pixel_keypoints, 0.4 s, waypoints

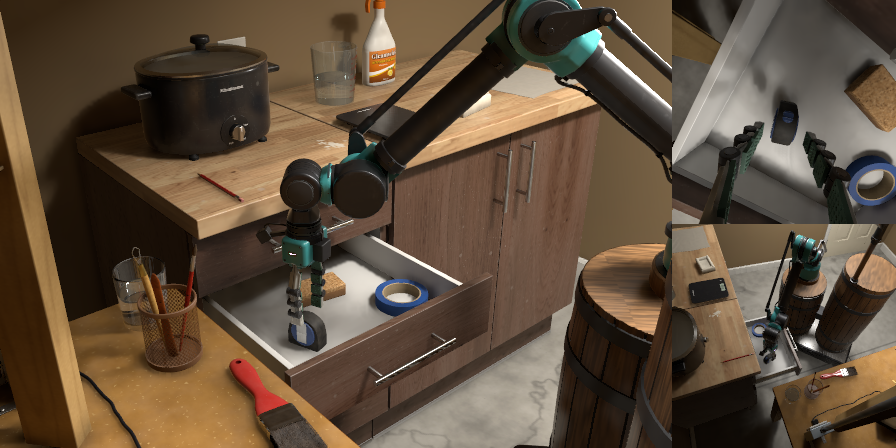R -55 158 1378, 1 89 45, 50 -40 77, 60. Camera 1441, -2 -89 -45

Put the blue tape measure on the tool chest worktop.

R469576519459670519482640518
